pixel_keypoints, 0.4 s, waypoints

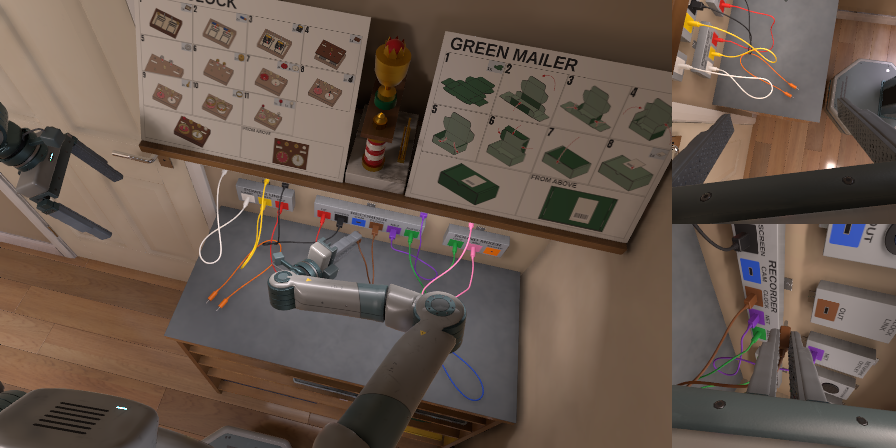R 48 40 1212, 63 -42 66, 22 -72 -66, 12. L -453 -40 937, 39 45 80, 8 85 -52, 128. Base. Camera 1285, 4 -52 -85

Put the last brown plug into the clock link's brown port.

R492528529530501496531494499 L221420500266518499280422502 B500500500
